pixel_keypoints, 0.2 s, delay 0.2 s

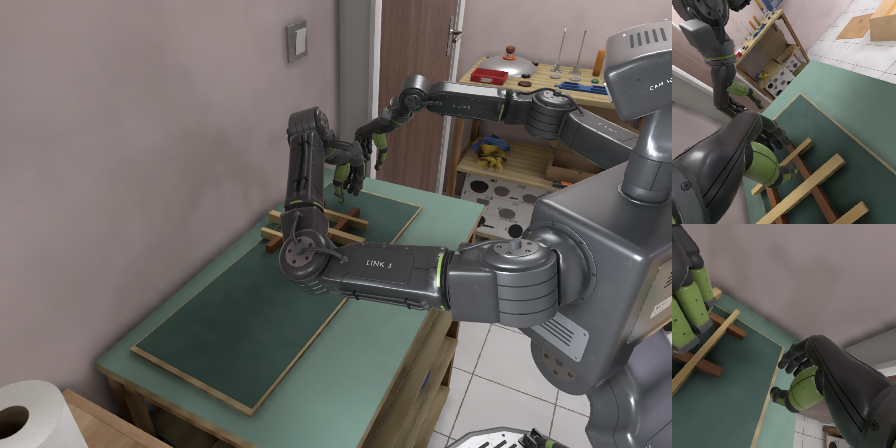R 86 -155 1283, 1 84 54, -82 -30 48, 30, tips 16 25 124, 21 70 125, 4 70 125, -12 70 122, -27 72 110. L 27 -69 1142, 1 82 57, -64 44 -63, 29, tips 15 -25 125, 21 -69 126, 4 -69 125, -13 -70 121, -28 -72 109. Base. Camera 703, -1 -83 -56

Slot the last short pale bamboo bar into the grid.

R534341500t500500500i500501500m500500500r500500500l500500500 L521385458514467460527453461t500501500i500500500m500500500r500500500l500500500 B500500500
